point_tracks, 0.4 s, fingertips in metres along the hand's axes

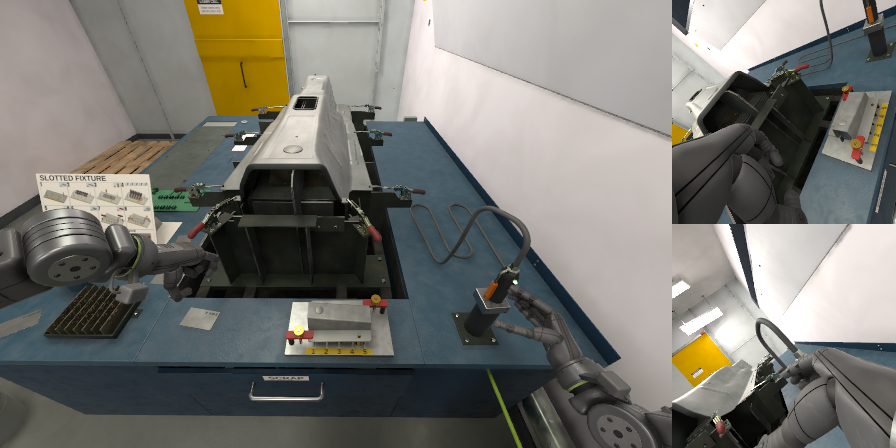R 335 162 493, -74 -34 58, 65 -56 51, 78, tips 13 -6 105, 18 84 106, 3 85 105, -10 86 102, -24 85 87. L -251 112 467, 0 77 64, -50 55 -67, 18, tips 14 -18 91, 14 -61 91, 5 -36 62, -8 -34 55, -18 -33 50. Base. Head 0 40. Camera 1475, 0 -76 -64
0: (589.1, 344.8, 0.424)
1: (499.4, 325.9, 0.468)
2: (515.0, 289.0, 0.518)
3 thumb: (0.013, -0.006, 0.105)
4 index: (0.018, 0.084, 0.106)
5 middle: (0.003, 0.085, 0.105)
6 ring: (-0.010, 0.086, 0.102)
7 little: (-0.024, 0.085, 0.087)
10: (171.7, 235.9, 0.391)
11: (189.4, 291.7, 0.455)
12: (207.2, 276.9, 0.480)
13 thumb: (0.014, -0.018, 0.091)
14 index: (0.014, -0.061, 0.091)
15 middle: (0.005, -0.036, 0.062)
16 ring: (-0.008, -0.034, 0.055)
17 little: (-0.018, -0.033, 0.050)
base: (0.000, 0.000, 0.000)
head: (0.001, 0.700)

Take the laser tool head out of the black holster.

0: (600.1, 345.0, 0.481)
1: (525.1, 316.6, 0.518)
2: (538.2, 289.8, 0.558)
3 thumb: (0.013, 0.008, 0.106)
4 index: (0.018, 0.077, 0.106)
5 middle: (0.003, 0.081, 0.105)
6 ring: (-0.010, 0.084, 0.102)
7 little: (-0.024, 0.084, 0.088)
10: (171.9, 235.9, 0.391)
11: (189.6, 291.7, 0.454)
12: (207.4, 276.8, 0.480)
13 thumb: (0.014, -0.018, 0.090)
14 index: (0.014, -0.061, 0.092)
15 middle: (0.005, -0.037, 0.062)
17 little: (-0.018, -0.033, 0.049)
head: (0.003, 0.699)
